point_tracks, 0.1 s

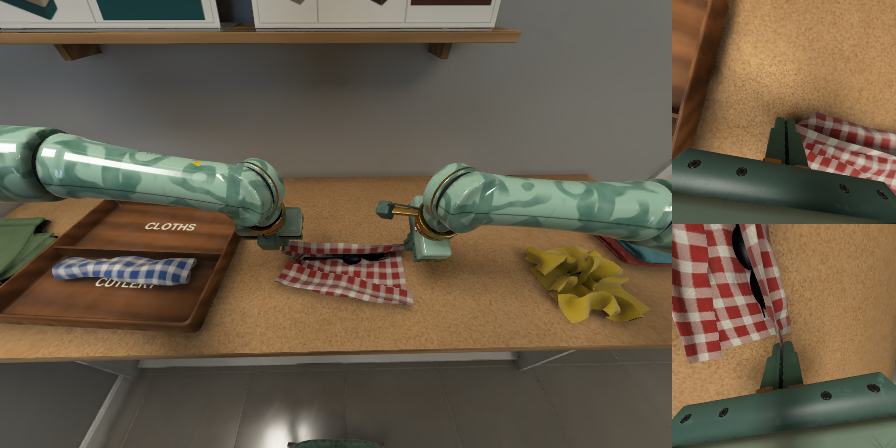R 161 45 488, -1 38 93, 0 -93 38, 2. L -119 36 497, -1 38 92, 100 0 1, 2. Base. Head 0 46. Camera 1267, 0 -70 -72
0: (432.0, 222.5, 0.377)
1: (409.7, 248.3, 0.484)
2: (408.5, 238.7, 0.492)
10: (266.8, 217.5, 0.386)
11: (286.4, 239.4, 0.497)
12: (276.6, 239.4, 0.496)
base: (0.000, 0.000, 0.000)
head: (0.001, 0.799)

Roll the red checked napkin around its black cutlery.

0: (433.0, 229.6, 0.374)
1: (410.2, 252.9, 0.482)
2: (409.0, 242.6, 0.490)
10: (266.3, 223.7, 0.384)
11: (286.4, 243.0, 0.496)
12: (276.1, 243.0, 0.496)
